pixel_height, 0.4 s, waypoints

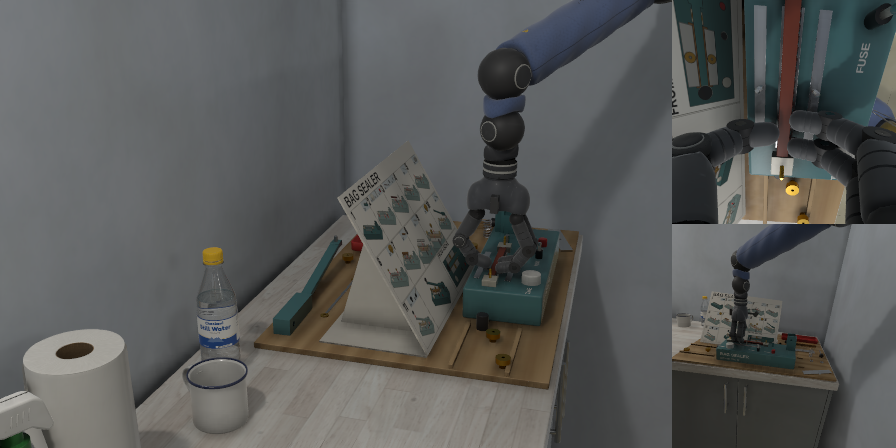R 279 571 1414, -2 100 1, 94 2 -33, 8, tips 0 -16 159, 15 15 160, -15 15 160. Base. Camera 657, -1 32 95, 100 3 0

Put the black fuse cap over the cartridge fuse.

R493265092500500500504t500499500i500502500m500502500 B500500500
